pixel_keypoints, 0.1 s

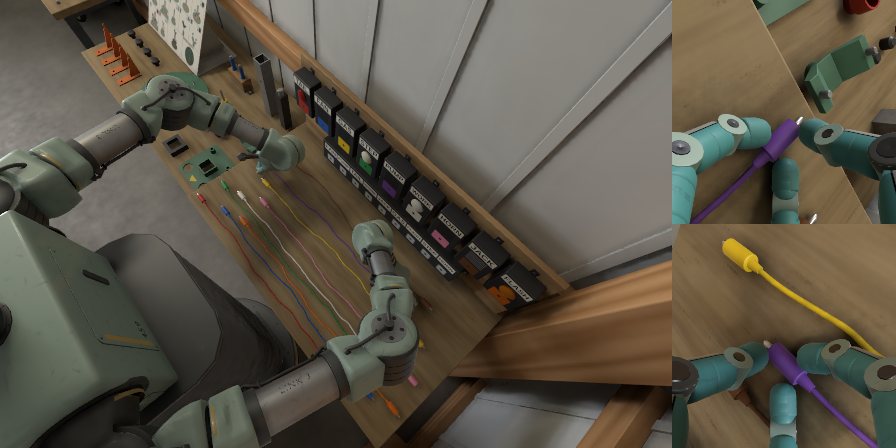R 181 211 868, 41 75 51, -52 -26 81, 22, tips 0 -20 147, 16 9 146, -17 9 146. L -230 -212 1049, -44 -13 89, -50 -79 -36, 22, tips 0 20 147, 17 -8 146, -16 -8 146. Base. Camera 894, 2 -41 -91

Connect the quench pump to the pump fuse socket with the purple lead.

R552574506573626502560613510t500500499i501502501m499501501 L437398507423391505431411508t500500500i500498501m499498500 B500500500
